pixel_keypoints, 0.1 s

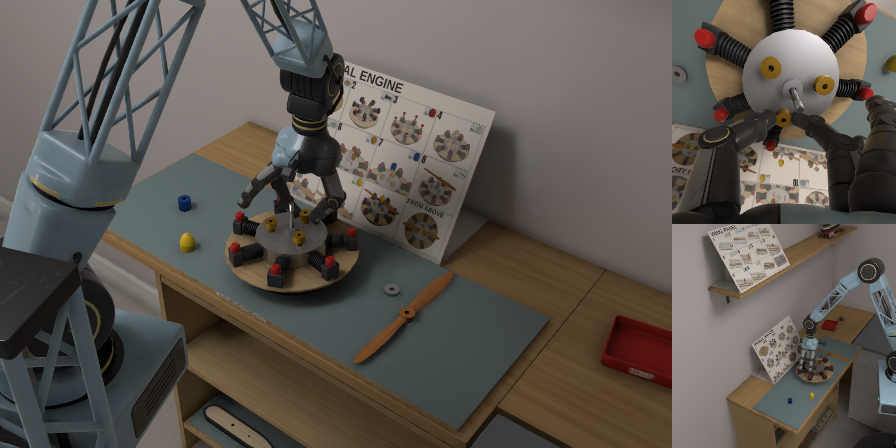R -56 -25 1446, -7 78 62, -92 -29 27, 16, tips 0 -22 175, 30 108 169, 0 18 177, -30 110 168. Base. Camera 1844, 1 -81 -59

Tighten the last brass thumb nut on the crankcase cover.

R471395500472482499465474500t500506498i500492505m500489496r500492505 B500500500
